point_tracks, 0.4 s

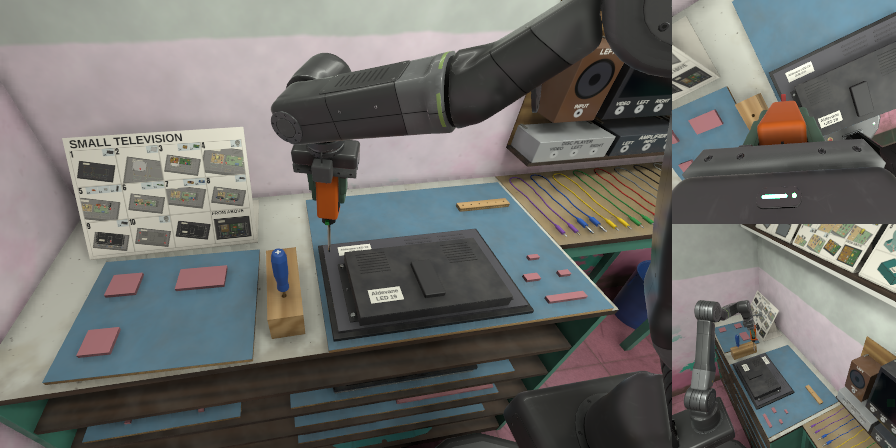R -14 -58 654, 3 60 80, 99 12 -13, 42. Base. Camera 637, 0 -75 -66
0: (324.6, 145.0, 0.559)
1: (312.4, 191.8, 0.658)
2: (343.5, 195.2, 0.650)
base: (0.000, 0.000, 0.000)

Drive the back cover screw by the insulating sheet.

0: (346.1, 151.8, 0.572)
1: (329.2, 199.2, 0.665)
2: (354.8, 196.9, 0.671)
